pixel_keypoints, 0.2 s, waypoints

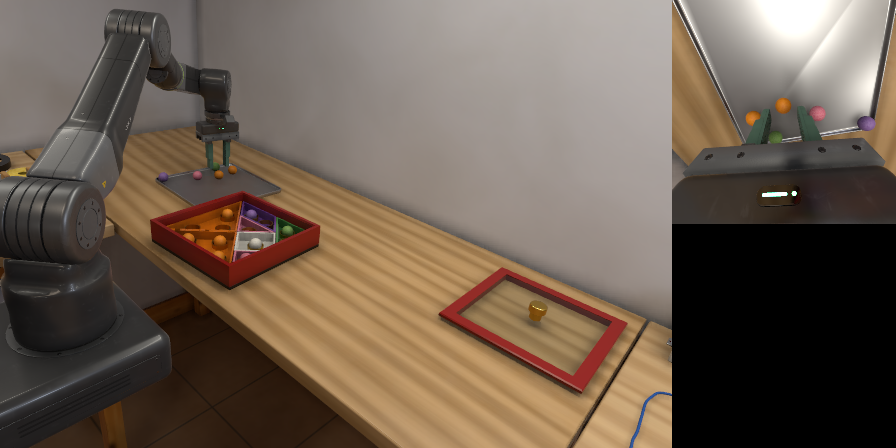R -341 -177 1398, -9 90 43, -78 21 -59, 38. Base. Camera 538, 9 -89 -44

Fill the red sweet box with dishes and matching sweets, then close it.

R381347501393406502372410499 B500500500
